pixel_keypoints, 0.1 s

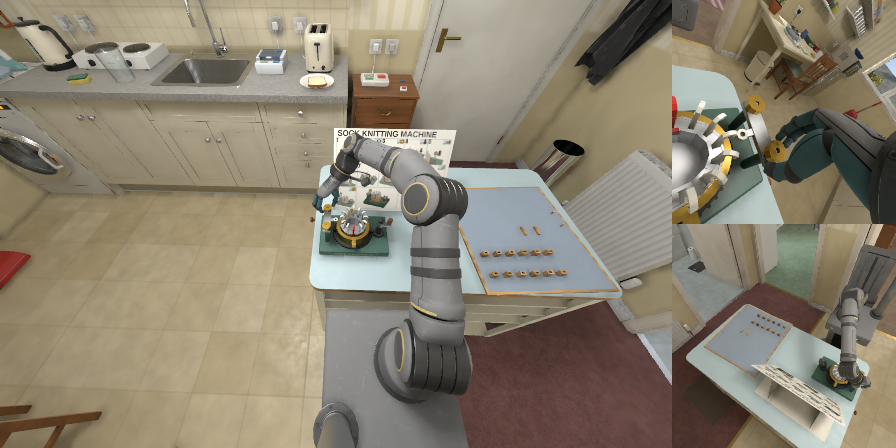R -29 -58 748, 0 58 82, -89 38 -27, 31, tips 13 17 104, 20 61 105, 5 61 106. Base. Camera 699, 0 -58 -81

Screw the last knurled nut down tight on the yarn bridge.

R489433502498467506483480495i500500500m500500500 B500500500
